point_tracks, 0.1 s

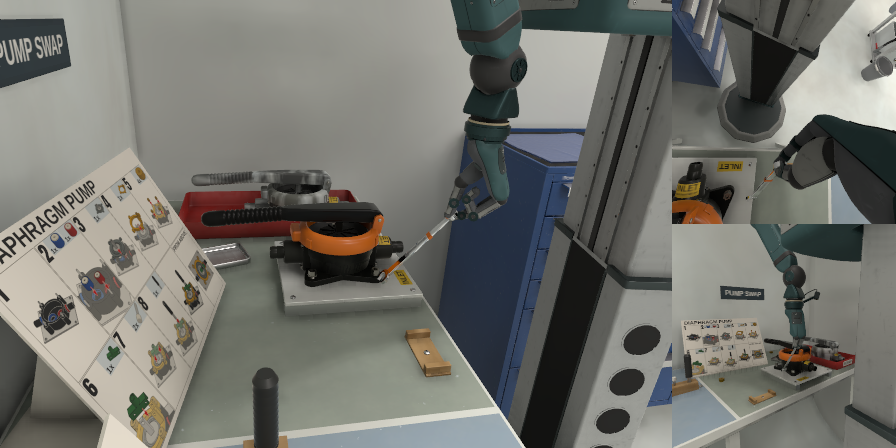R 193 -18 791, -58 61 55, 68 72 -8, 0, tips 10 45 122, 17 51 124, 6 45 63. Base. Camera 478, 4 -92 -39
0: (508.1, 163.1, 0.725)
1: (447.5, 207.8, 0.792)
2: (456.1, 216.5, 0.790)
3: (0.010, 0.045, 0.122)
4: (0.017, 0.051, 0.124)
5: (0.006, 0.045, 0.063)
base: (0.000, 0.000, 0.000)

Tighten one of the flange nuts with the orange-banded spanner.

0: (509.2, 156.1, 0.764)
1: (450.1, 202.5, 0.815)
2: (458.8, 210.4, 0.817)
3: (0.021, 0.068, 0.110)
4: (0.023, 0.024, 0.108)
